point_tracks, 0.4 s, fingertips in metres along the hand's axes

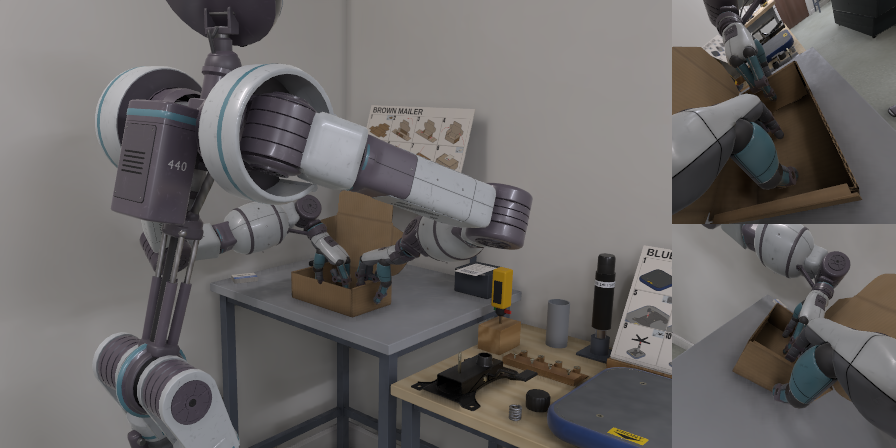R 96 193 1947, -16 91 38, -67 -38 63, 20, tips 22 31 153, 22 86 154, 9 56 82. L -9 196 2063, 1 98 21, -81 -12 57, 38, tips 22 -18 153, 21 -99 154, 8 -54 93. Base. Camera 637, 0 -98 -21
0: (377.4, 253.6, 1.902)
1: (374.6, 295.3, 1.935)
2: (364.6, 289.0, 1.960)
3 thumb: (0.022, 0.031, 0.153)
4 index: (0.022, 0.086, 0.154)
5 middle: (0.009, 0.056, 0.082)
10: (331.5, 249.9, 2.038)
11: (324.0, 287.6, 2.079)
12: (339.8, 291.0, 2.046)
13 thumb: (0.022, -0.018, 0.153)
14 index: (0.021, -0.099, 0.154)
15 middle: (0.008, -0.054, 0.093)
base: (0.000, 0.000, 0.000)

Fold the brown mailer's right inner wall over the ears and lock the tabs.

0: (377.1, 253.8, 1.908)
1: (376.5, 296.2, 1.936)
2: (364.7, 289.5, 1.966)
3 thumb: (0.022, 0.026, 0.154)
4 index: (0.022, 0.090, 0.155)
5 middle: (0.009, 0.055, 0.097)
10: (332.1, 251.0, 2.042)
11: (325.1, 288.7, 2.082)
12: (340.0, 291.9, 2.051)
13 thumb: (0.026, -0.022, 0.153)
14 index: (0.021, -0.099, 0.155)
base: (0.000, 0.000, -0.001)
